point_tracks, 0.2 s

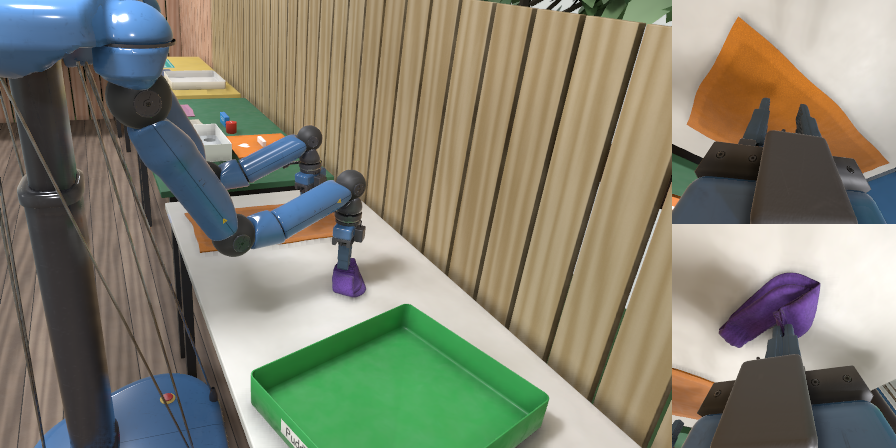R 21 105 1441, -7 90 42, -30 38 -87, 4. L -76 -51 1694, 1 89 45, -60 36 -71, 40. Base. Camera 1557, 7 -90 -43
0: (346.5, 221.6, 1.390)
1: (344.1, 260.7, 1.451)
2: (341.5, 264.7, 1.430)
10: (309.6, 170.4, 1.640)
11: (304.5, 209.8, 1.673)
12: (316.7, 203.3, 1.715)
base: (0.000, 0.000, 0.000)

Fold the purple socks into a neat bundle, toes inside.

0: (350.5, 220.8, 1.421)
1: (347.5, 259.4, 1.480)
2: (346.2, 262.8, 1.462)
10: (309.6, 170.3, 1.640)
11: (304.5, 209.8, 1.672)
12: (316.7, 203.3, 1.715)
